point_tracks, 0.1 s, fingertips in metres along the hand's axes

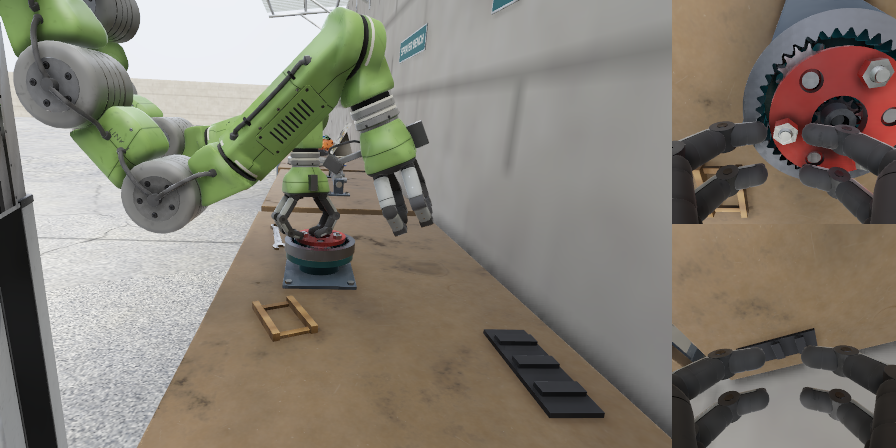R 113 2 582, 38 89 24, 19 -33 93, 25, tips 18 -21 131, 18 21 130, -18 20 131, -18 -20 131. L -63 30 870, 0 99 16, 90 -7 42, 25, tips 18 20 131, 18 -20 131, -18 -20 130, -18 20 131. Base. Camera 346, 5 -96 -26
0: (385.6, 144.4, 0.554)
1: (415.6, 230.3, 0.561)
2: (415.8, 219.6, 0.603)
3 thumb: (0.018, -0.021, 0.131)
4 index: (0.018, 0.021, 0.130)
5 middle: (-0.018, 0.020, 0.131)
6 ring: (-0.018, -0.020, 0.131)
10: (304.5, 179.7, 0.850)
11: (314.9, 236.3, 0.879)
12: (294.9, 238.1, 0.861)
13 thumb: (0.018, 0.020, 0.131)
14 index: (0.018, -0.020, 0.131)
15 middle: (-0.018, -0.020, 0.130)
16 ring: (-0.018, 0.020, 0.131)
base: (0.000, 0.000, 0.000)

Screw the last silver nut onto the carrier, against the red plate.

0: (385.5, 144.4, 0.553)
1: (415.5, 230.3, 0.561)
2: (415.8, 219.6, 0.603)
6 ring: (-0.018, -0.020, 0.130)
10: (305.9, 179.4, 0.852)
11: (315.5, 234.2, 0.894)
12: (301.8, 238.6, 0.858)
14 index: (0.018, -0.021, 0.131)
15 middle: (-0.018, -0.020, 0.131)
16 ring: (-0.018, 0.020, 0.130)
